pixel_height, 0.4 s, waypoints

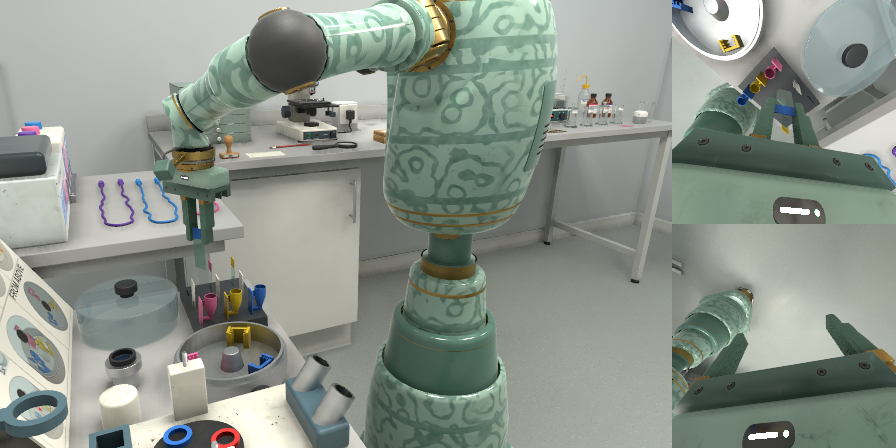R 327 193 1688, 0 100 0, 41 0 91, 110. L -234 314 840, -1 100 -1, -86 0 50, 24. Base. Camera 483, 0 33 94, 100 -1 0

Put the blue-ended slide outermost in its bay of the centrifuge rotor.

R436108290 L221253169503419499497 B500500500
